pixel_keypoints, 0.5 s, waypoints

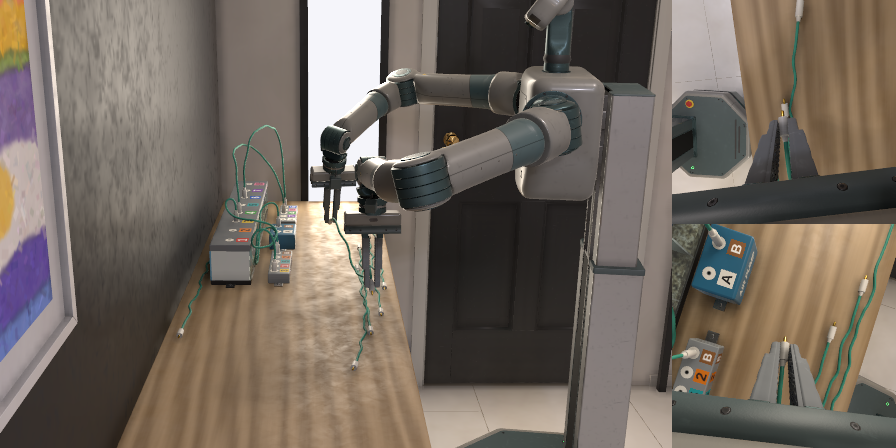R -16 -19 2504, -6 84 54, 98 -4 18, 12. L 84 135 1973, 0 98 19, -100 1 -6, 12. Base. Camera 827, 1 -96 -29

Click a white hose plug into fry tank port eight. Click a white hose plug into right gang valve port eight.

R496433501490486499497486498 L535510500531584500538584500 B500500500
